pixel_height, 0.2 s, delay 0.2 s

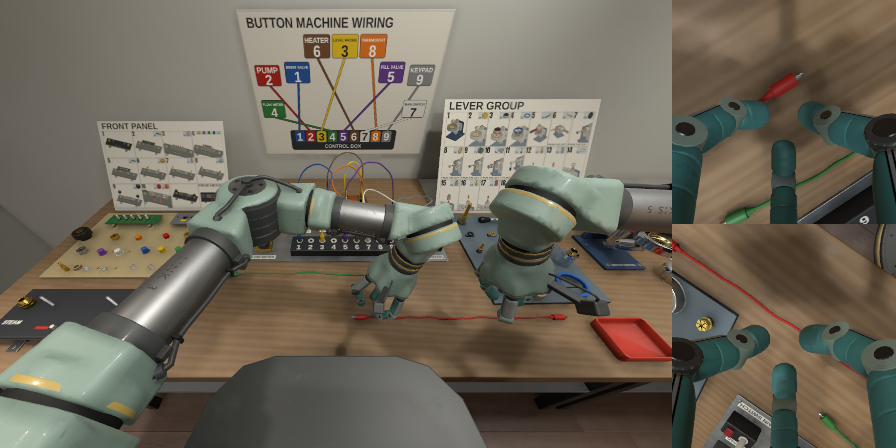R 308 399 222, 30 95 0, -95 30 -1, 24, tips 0 -20 146, 17 10 146, -17 10 147. L 77 484 269, -29 96 0, -96 -29 -1, 23, tips 0 19 146, 17 -10 146, -17 -10 146. Base. Head 0 42. Camera 548, 0 68 74, 100 0 0

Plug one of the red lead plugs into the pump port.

R504301150500500500499t500501499i500500500m501500499 L368307045500500500501t500500500i500500500m500500500 B500500500 E500500
